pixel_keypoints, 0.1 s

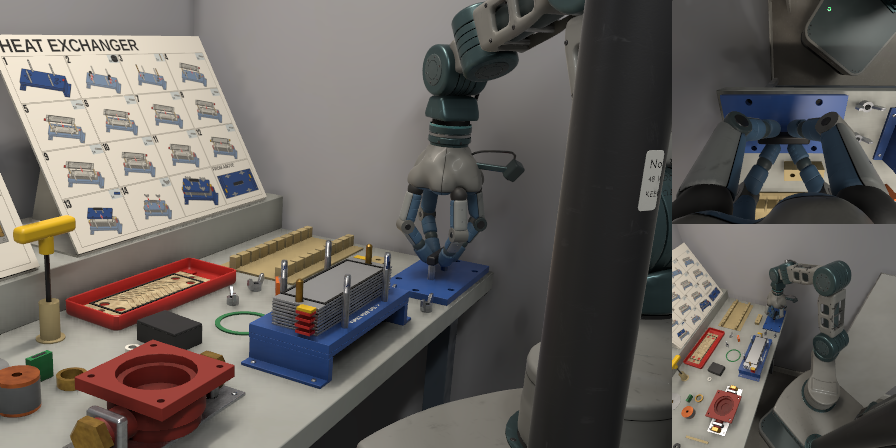R 151 40 1125, -5 96 26, -96 3 -28, 20, tips 0 -19 156, 19 0 156, 0 20 156, -20 0 156. Base. Camera 369, 5 -96 -26

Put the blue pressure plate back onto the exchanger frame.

R610406497610526495595526499t500510495i483500491m500483491r517500491 B500500500
